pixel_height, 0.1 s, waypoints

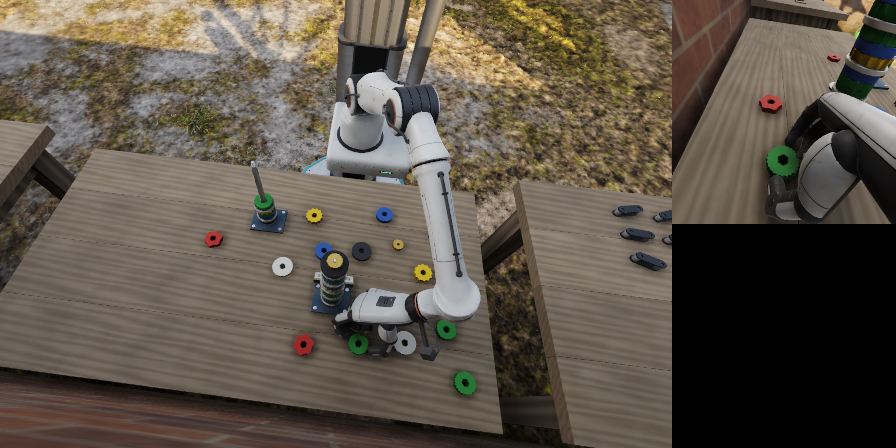R 89 846 129, -19 90 -38, -89 0 46, 33, tips 23 29 161, 22 105 163, 9 62 105, -14 57 94, -30 56 84. Base. Camera 853, 3 87 49, 100 -4 0

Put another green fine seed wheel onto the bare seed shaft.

R357343006500500500497t499502500i500498500m500500500r500500500l500500499 B500500500
